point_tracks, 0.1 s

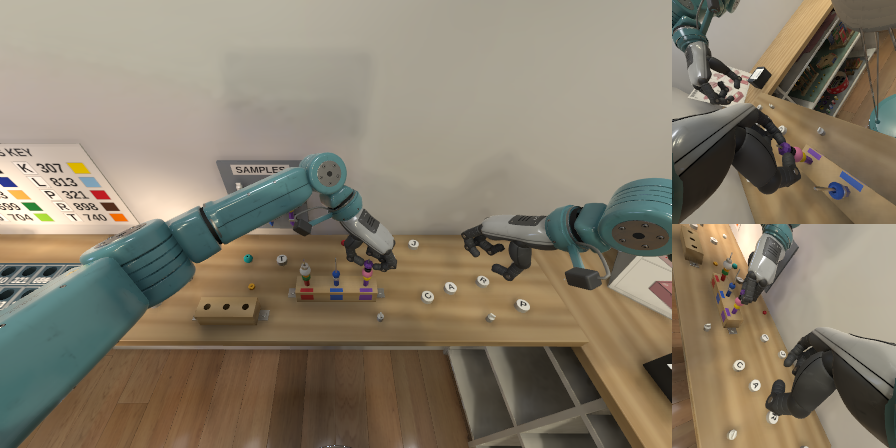R 276 74 486, 0 70 71, -57 -59 58, 15, tips 17 26 106, 17 68 108, 6 44 74. L 68 88 542, 0 70 71, -94 -25 24, 8, tips 18 -30 107, 18 -62 108, 6 -45 62. Base. Head 0 45. Camera 548, 0 -71 -71
0: (514.9, 216.1, 0.401)
1: (491.6, 269.0, 0.477)
2: (475.0, 256.5, 0.496)
3: (0.017, 0.026, 0.106)
4: (0.017, 0.068, 0.108)
5: (0.006, 0.044, 0.074)
10: (374.0, 225.0, 0.457)
11: (361.3, 263.5, 0.545)
12: (374.3, 267.4, 0.539)
13: (0.018, -0.030, 0.107)
14: (0.018, -0.062, 0.108)
15: (0.006, -0.045, 0.062)
base: (0.000, 0.000, 0.000)
head: (0.000, 0.785)

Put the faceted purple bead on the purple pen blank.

0: (515.0, 216.1, 0.401)
1: (491.7, 269.1, 0.476)
2: (474.9, 256.4, 0.496)
3: (0.017, 0.026, 0.107)
4: (0.017, 0.067, 0.108)
5: (0.006, 0.043, 0.073)
10: (372.6, 214.8, 0.439)
11: (358.6, 255.9, 0.529)
12: (374.3, 260.5, 0.521)
13: (0.017, -0.026, 0.107)
14: (0.018, -0.066, 0.108)
15: (0.006, -0.044, 0.063)
